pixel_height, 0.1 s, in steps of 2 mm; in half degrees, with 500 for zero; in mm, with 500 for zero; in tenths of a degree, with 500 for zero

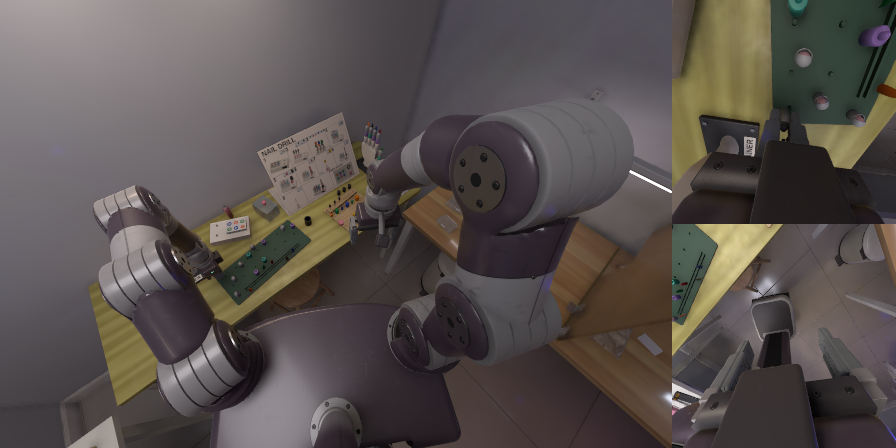R 97 560 322, 0 100 0, 99 0 14, 94. L -433 857 332, 0 100 0, 62 0 -79, 15. Base. Camera 1675, 0 84 54, 100 0 0

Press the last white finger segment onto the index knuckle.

R371235558500500500500 L216271417500500500485 B500500500
